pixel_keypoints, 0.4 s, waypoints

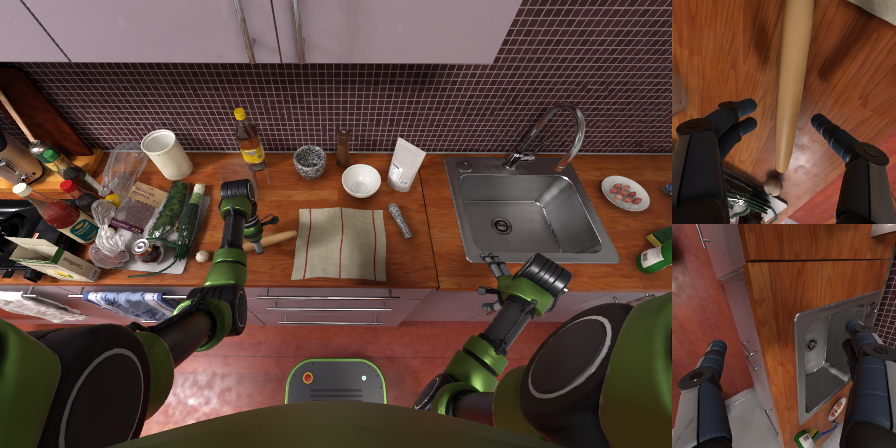R 439 167 843, 0 -6 100, 0 -100 -6, 126, tips 0 -75 146, 12 74 147, -12 74 147. L -265 49 997, -7 31 95, 30 91 -28, 60, tips 0 39 145, 12 -38 147, -12 -38 147. Base. Head 0 60. Camera 1828, 0 -50 -87

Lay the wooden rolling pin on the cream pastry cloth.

R674602499648621498650547500i500500500m500500500 L416507512426540509420505512t500500500i500500500m500500500 E500500
